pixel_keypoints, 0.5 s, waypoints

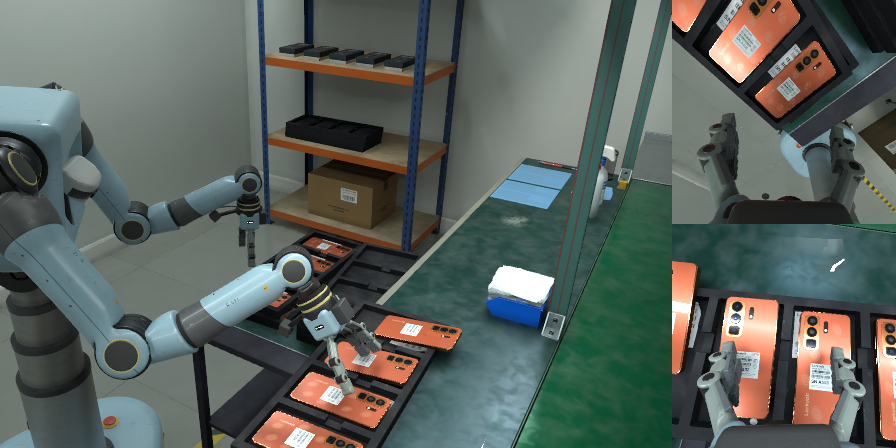R 46 267 1079, 52 84 15, -34 37 -86, 103. L -246 90 1693, -5 91 42, 24 42 -87, 104. Camera 1502, 2 -90 -43

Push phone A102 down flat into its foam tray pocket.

R489642504532697502513753505 L412489500
